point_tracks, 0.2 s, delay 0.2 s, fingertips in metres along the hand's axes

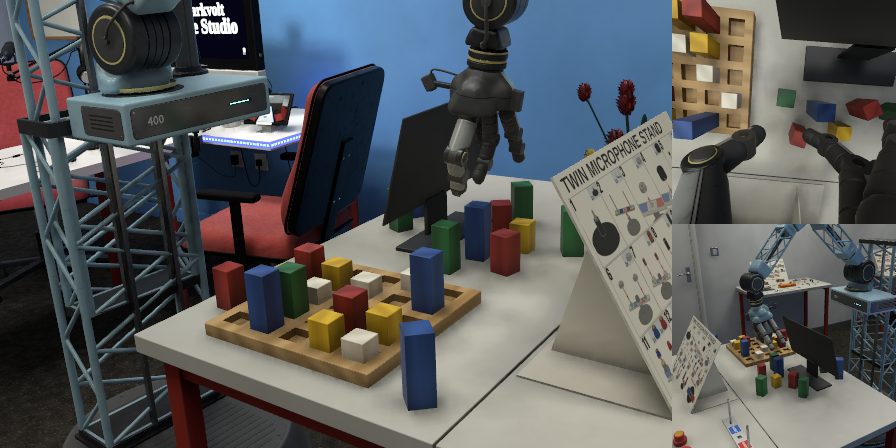R 217 -78 1243, -7 91 40, 57 -29 77, 49, tips 0 -37 176, 30 124 157, 0 35 178, -30 125 157. Camera 1302, -7 -95 -31
0: (479.8, 102.3, 1.195)
1: (459.5, 180.2, 1.217)
2: (478.2, 169.7, 1.270)
3 thumb: (0.000, -0.037, 0.176)
4 index: (0.030, 0.124, 0.157)
5 middle: (0.000, 0.035, 0.178)
6 ring: (-0.030, 0.125, 0.157)

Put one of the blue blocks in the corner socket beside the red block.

0: (490.9, 113.7, 1.270)
1: (467.5, 185.7, 1.295)
2: (483.9, 175.3, 1.349)
4 index: (0.030, 0.124, 0.158)
6 ring: (-0.030, 0.124, 0.157)
